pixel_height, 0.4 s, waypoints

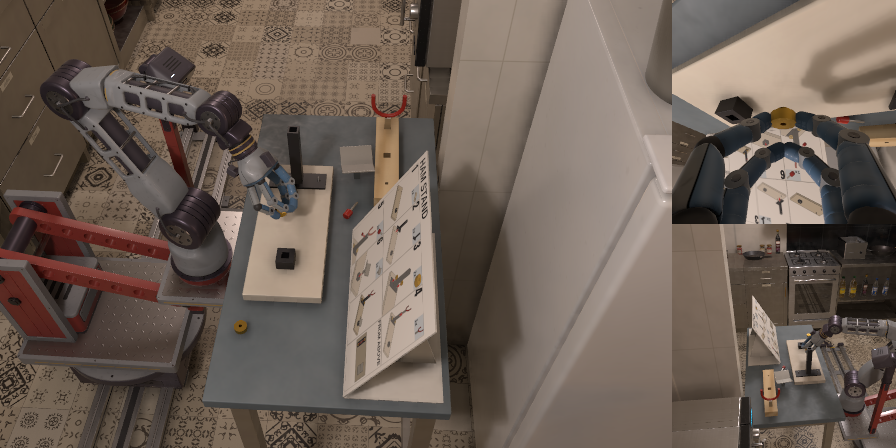R -133 1024 918, 51 78 -36, 45 12 89, 20, tips 19 -18 145, 18 18 146, -18 5 145, -18 -4 145. Base. Camera 1121, -1 76 65, 100 2 0

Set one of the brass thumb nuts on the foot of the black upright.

R275174091506467496485t500527486i500461478m500466474r500534474 B500500500
